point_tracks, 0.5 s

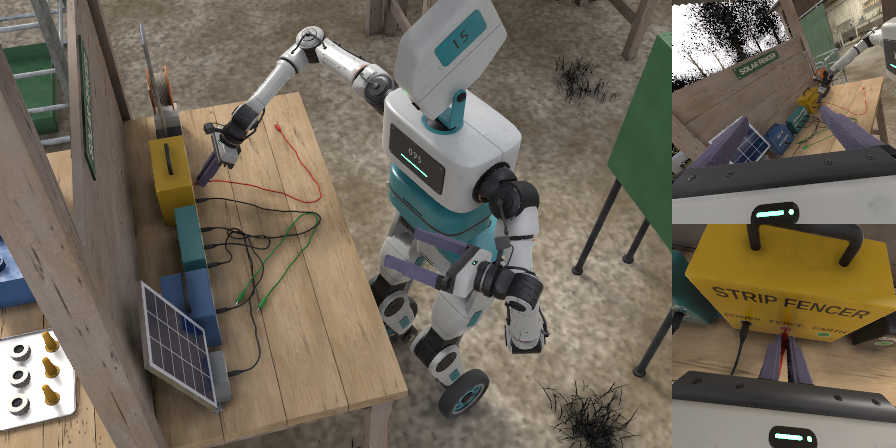R -402 -132 2162, -56 65 51, -26 -73 63, 11. L 146 50 1511, -85 -32 42, 52 -39 76, 128. Base. Camera 1592, 0 -66 -75
0: (220.3, 151.2, 2.100)
1: (201.7, 182.7, 2.152)
2: (200.3, 175.6, 2.172)
10: (457.5, 266.4, 1.460)
11: (420.1, 232.8, 1.567)
12: (388.3, 261.8, 1.455)
base: (0.000, 0.000, 0.000)

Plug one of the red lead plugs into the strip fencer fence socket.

0: (216.4, 151.5, 2.097)
1: (197.0, 181.6, 2.151)
2: (196.0, 177.0, 2.164)
10: (457.4, 266.4, 1.460)
11: (420.1, 232.8, 1.567)
12: (388.2, 261.8, 1.455)
